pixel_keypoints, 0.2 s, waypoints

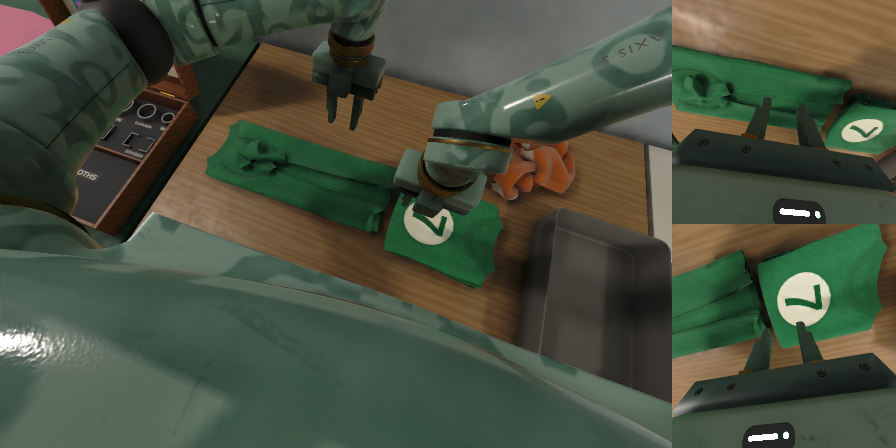R 144 -35 468, 6 24 97, 92 37 -15, 34. L 14 -206 530, -6 48 87, 92 37 -14, 35. Base. Head 20 69. Camera 554, 0 -36 -93

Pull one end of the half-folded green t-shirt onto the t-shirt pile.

R596427510561460508591477508 L517256507522354505496340505 B500500500
